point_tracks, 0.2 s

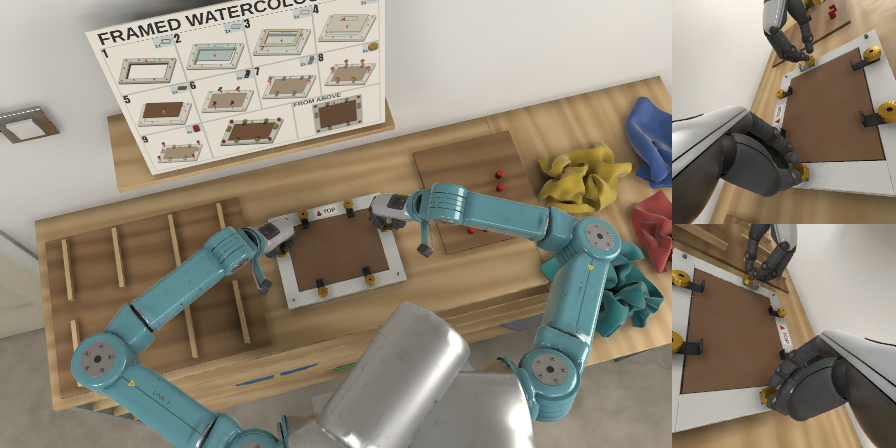R 110 0 1375, 1 36 93, -88 -44 18, 5, tips 15 37 124, 24 57 125, 6 57 126. L -118 53 1355, 0 36 93, -63 72 -28, 5, tips 15 -37 125, 24 -57 126, 6 -57 125. Base. Camera 2159, 0 -36 -93
0: (389.4, 201.4, 1.263)
1: (390.7, 225.4, 1.373)
2: (380.2, 220.3, 1.377)
3: (0.015, 0.037, 0.124)
4: (0.024, 0.057, 0.125)
5: (0.006, 0.057, 0.126)
10: (275.1, 227.8, 1.243)
11: (276.0, 252.1, 1.351)
12: (283.8, 243.4, 1.358)
13: (0.015, -0.037, 0.125)
14: (0.024, -0.057, 0.126)
15: (0.006, -0.057, 0.125)
base: (0.000, 0.000, 0.000)

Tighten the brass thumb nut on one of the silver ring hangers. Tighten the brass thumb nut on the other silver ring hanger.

0: (389.6, 200.5, 1.263)
1: (391.0, 222.7, 1.375)
2: (379.3, 221.4, 1.376)
10: (275.1, 227.8, 1.243)
11: (278.1, 253.1, 1.350)
12: (282.2, 242.3, 1.359)
13: (0.015, -0.036, 0.125)
15: (0.006, -0.057, 0.126)
